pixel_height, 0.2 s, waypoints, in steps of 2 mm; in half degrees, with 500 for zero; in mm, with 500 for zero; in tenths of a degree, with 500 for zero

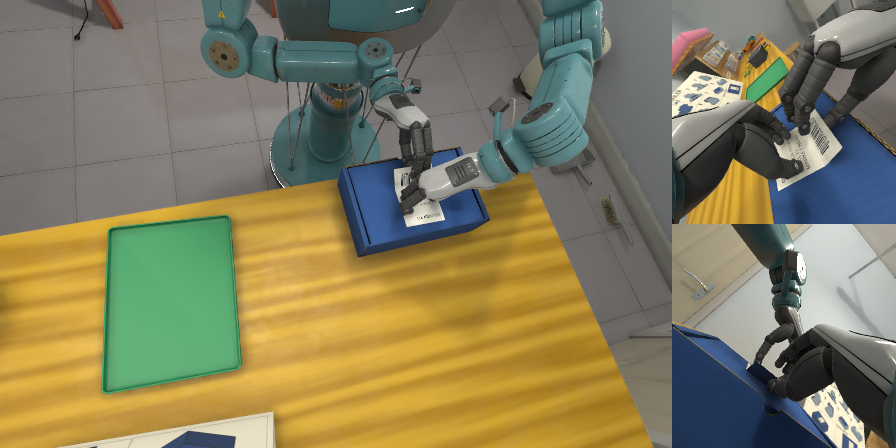R 210 526 290, 22 57 -79, 15 -82 -55, 20, tips 16 28 125, 21 63 125, 4 62 125. L 224 539 235, -1 100 0, 94 1 33, 38, tips 15 -21 125, 21 -73 125, 4 -74 126. Base. Camera 1449, 12 94 32, 99 -12 0

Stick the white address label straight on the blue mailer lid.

R414164463500500500496t500505499i500500500m500500500 L419200451500500501499t499500499i500499500m500501500 B500500500
